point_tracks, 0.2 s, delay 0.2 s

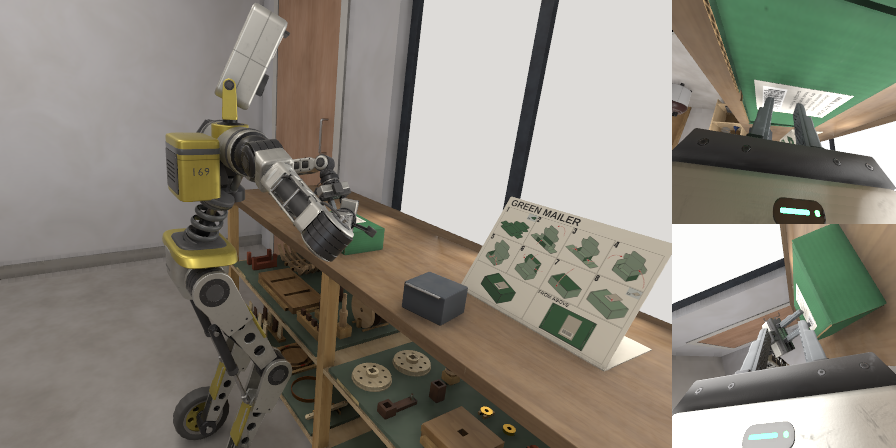R 51 -30 1385, 19 -13 97, -20 97 16, 40. L 22 -27 1544, 31 93 -19, 87 -19 45, 28. Base. Camera 1330, 6 -95 -30
0: (344.7, 217.8, 1.268)
1: (352.9, 204.4, 1.380)
2: (349.2, 222.5, 1.390)
10: (330.8, 184.7, 1.567)
11: (346.9, 214.1, 1.555)
12: (335.2, 216.7, 1.533)
base: (0.000, 0.000, 0.000)

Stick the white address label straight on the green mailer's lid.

0: (344.9, 218.0, 1.268)
1: (353.1, 204.7, 1.380)
2: (349.4, 222.7, 1.390)
10: (327.4, 172.5, 1.585)
11: (342.7, 201.8, 1.573)
12: (331.1, 203.9, 1.550)
